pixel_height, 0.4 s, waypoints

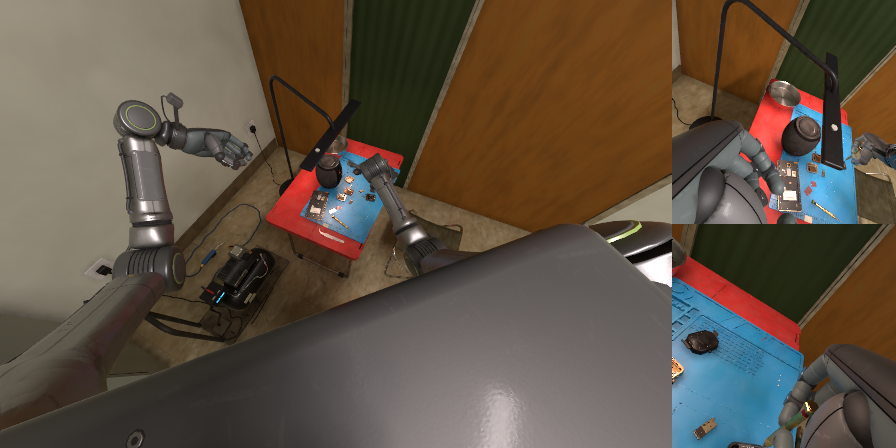R 176 741 635, 1 100 1, 58 -1 82, 0, tips 21 43 127, 23 65 129, 8 54 74, -12 51 67, -26 50 60. L -252 464 486, 74 59 -31, -7 -38 -92, 10, tips 21 -36 128, 21 -76 130, 7 -52 88, -12 -48 79, -25 -47 71. Camera 804, 0 85 52, 100 0 0

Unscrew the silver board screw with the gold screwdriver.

R376187060499481500500t502508497i501491495m500499501r500500500l500500500 L248163340500500500501t500500500i500500500m500500500r500500500l500500500
